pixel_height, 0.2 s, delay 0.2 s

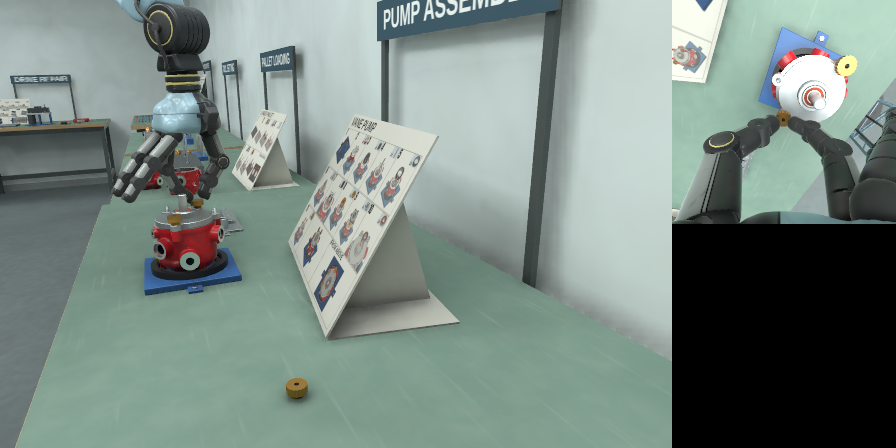R -268 194 906, 0 100 0, -78 0 -63, 9, tips 0 -18 175, 30 126 155, 0 15 179, -30 126 155. Base. Camera 338, -1 28 96, 100 2 0

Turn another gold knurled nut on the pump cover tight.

R194187146500406499499t500501501i500500500m500501499 B500500500
